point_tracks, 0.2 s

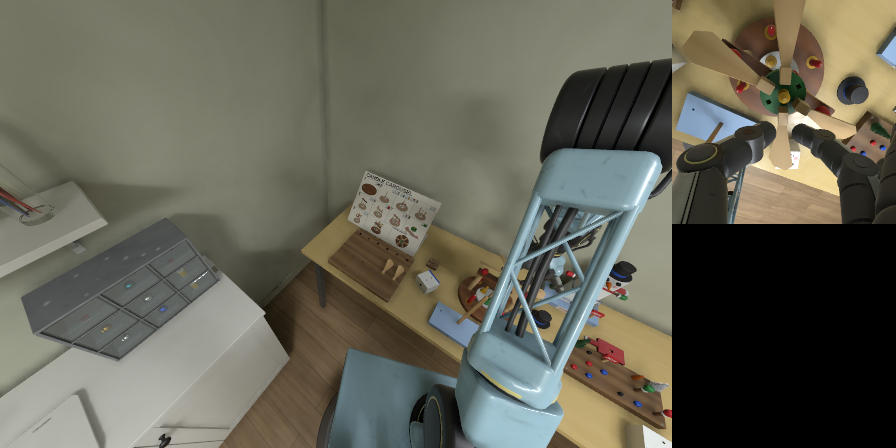R 649 201 795, 8 70 71, 98 9 -20, 16, tips 0 -21 176, 30 117 163, 0 19 178, -30 116 165. Base. Camera 1759, 0 -68 -73
0: (537.0, 260.1, 0.709)
1: (512.3, 279.1, 0.798)
2: (523.8, 280.5, 0.791)
3: (0.000, -0.021, 0.176)
4: (0.030, 0.117, 0.163)
5: (0.000, 0.019, 0.178)
6: (-0.030, 0.116, 0.165)
base: (0.000, 0.000, 0.000)

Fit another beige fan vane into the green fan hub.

0: (537.0, 260.1, 0.710)
1: (512.4, 279.1, 0.798)
2: (523.9, 280.5, 0.791)
4: (0.030, 0.125, 0.156)
6: (-0.030, 0.121, 0.161)
